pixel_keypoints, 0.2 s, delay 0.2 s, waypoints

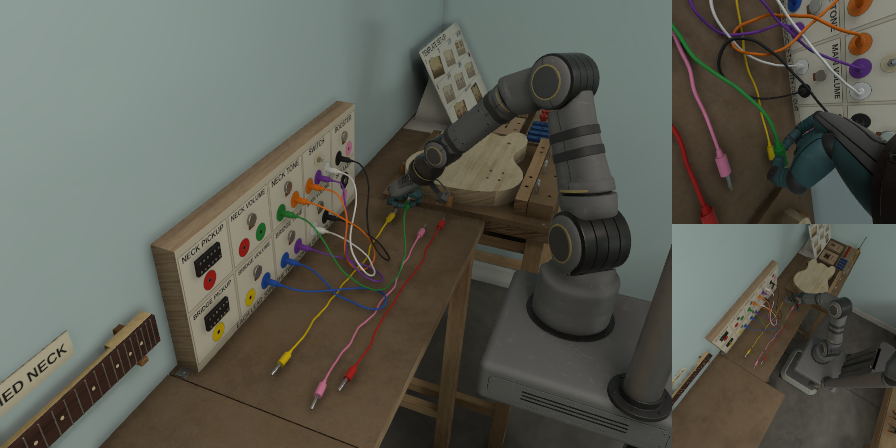R 167 -42 1401, 25 50 83, -97 6 26, 3, tips 15 26 91, 15 48 92, 5 36 54. Base. Camera 797, -2 -84 -53

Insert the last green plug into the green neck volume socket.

R557452416564499424557502420t502518490i504484489m500500501 B501501500
